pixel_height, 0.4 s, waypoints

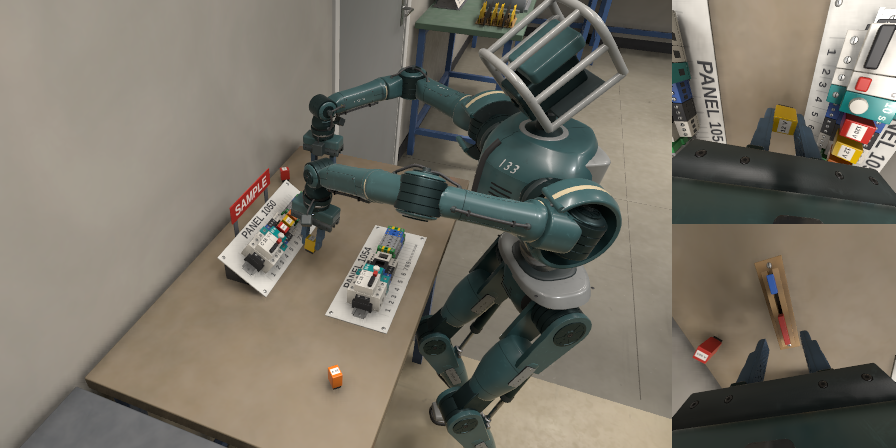R -33 847 1374, 1 100 1, 92 0 -38, 45. L -56 842 1028, -11 99 4, -88 -12 47, 27. Base. Camera 915, 0 61 79, 100 -1 0

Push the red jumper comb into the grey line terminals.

R323170069 L328237097490586499489
